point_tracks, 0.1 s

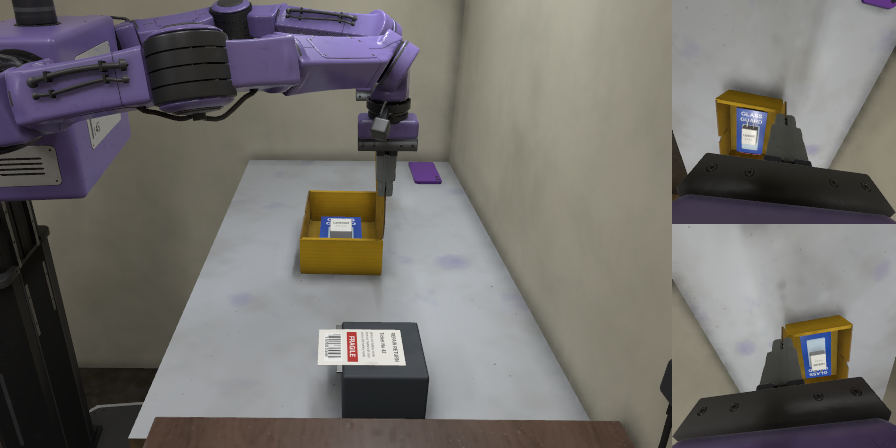R 83 -63 943, 0 88 48, -100 -1 3, 2. L 91 -204 1235, 0 92 38, 100 0 -1, 2. Base. Camera 548, 1 -90 -43
0: (386.9, 117.3, 0.886)
1: (390.5, 185.9, 0.942)
2: (377.7, 185.8, 0.943)
10: (377.3, 76.1, 1.190)
11: (380.7, 131.4, 1.235)
12: (371.0, 131.4, 1.236)
base: (0.000, 0.000, 0.000)

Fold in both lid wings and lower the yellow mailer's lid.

0: (384.1, 125.0, 0.893)
1: (386.8, 193.1, 0.948)
2: (374.9, 192.0, 0.952)
10: (374.8, 82.4, 1.193)
11: (377.4, 137.2, 1.241)
12: (368.7, 137.5, 1.238)
